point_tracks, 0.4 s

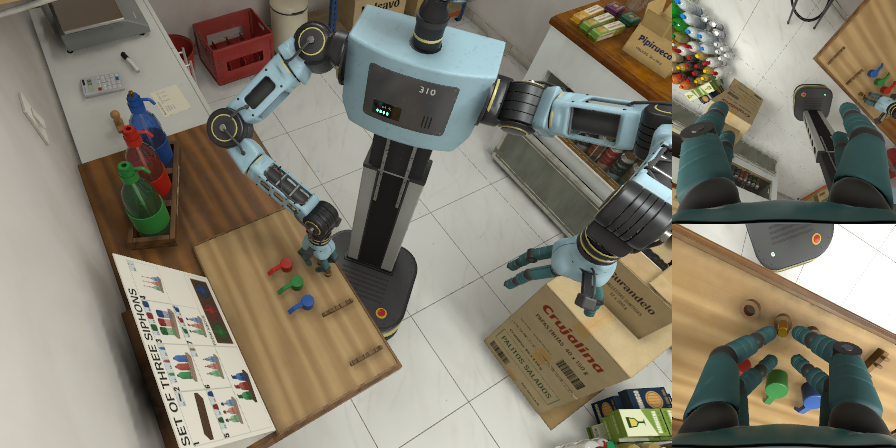R -52 105 1258, -7 54 84, 81 52 -27, 15, tips 18 -15 131, 19 16 131, -19 16 131, -19 -15 131. L 363 107 746, -7 54 84, -94 -33 13, 112, tips 19 66 131, 19 -66 131, -19 -66 131, -19 66 131. Base. Camera 1165, 7 -54 -84
0: (318.2, 238.8, 1.157)
1: (311.7, 256.8, 1.263)
2: (321.6, 263.5, 1.253)
3: (0.018, -0.015, 0.131)
4: (0.019, 0.016, 0.131)
5: (-0.019, 0.016, 0.131)
6: (-0.019, -0.015, 0.131)
10: (589.8, 252.0, 0.646)
11: (511.9, 273.0, 0.755)
12: (590.3, 300.0, 0.738)
13: (0.019, 0.066, 0.131)
14: (0.019, -0.066, 0.131)
15: (-0.019, -0.066, 0.131)
16: (-0.019, 0.066, 0.131)
base: (0.000, 0.000, 0.000)

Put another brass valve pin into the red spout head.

0: (318.3, 239.7, 1.162)
1: (313.4, 258.7, 1.266)
2: (320.3, 263.4, 1.259)
3: (0.018, -0.012, 0.131)
4: (0.019, 0.011, 0.131)
5: (-0.019, 0.008, 0.131)
6: (-0.019, -0.008, 0.131)
10: (589.6, 251.8, 0.646)
11: (511.9, 272.9, 0.755)
12: (590.3, 299.9, 0.738)
